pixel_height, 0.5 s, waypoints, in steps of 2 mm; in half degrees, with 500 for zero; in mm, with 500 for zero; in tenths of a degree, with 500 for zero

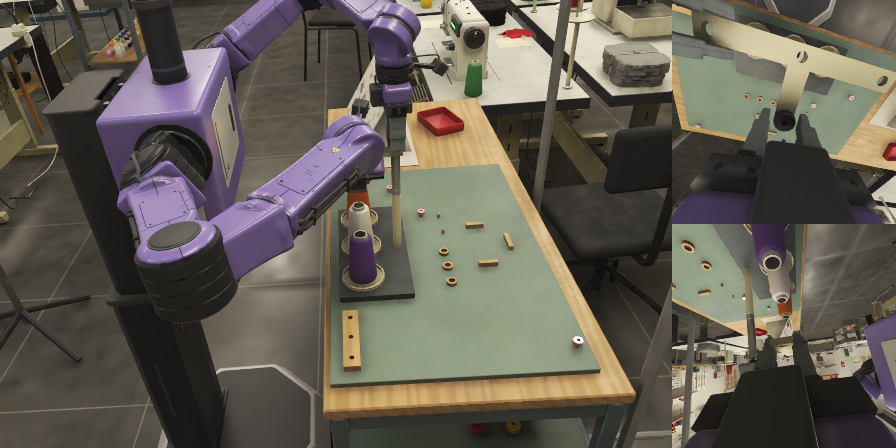R -4 524 907, 1 67 74, -100 1 0, 26. L 77 501 1000, 0 100 0, -8 0 100, 39. Base. Camera 1589, -4 57 82, 100 8 0

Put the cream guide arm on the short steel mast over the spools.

R355175533500500500474 L394139544500361500500 B500500500
